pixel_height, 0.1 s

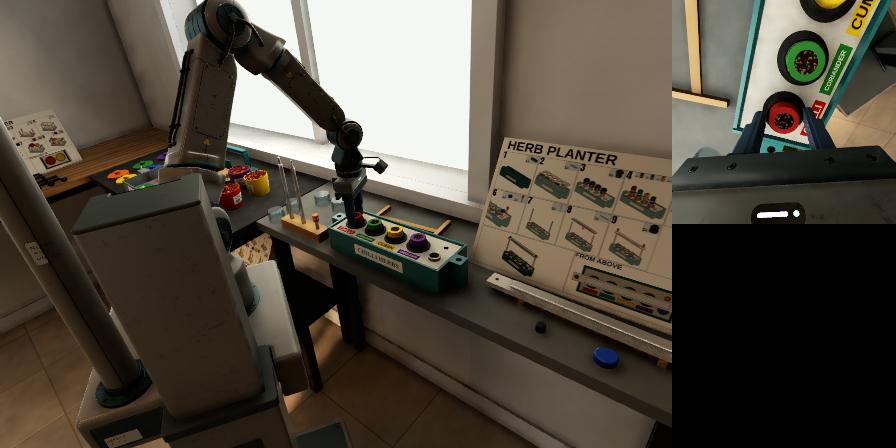R -24 532 954, 0 100 0, -38 0 -92, 46. Base. Camera 624, -7 50 86, 99 14 0

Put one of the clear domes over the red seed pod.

R354212097500500500500
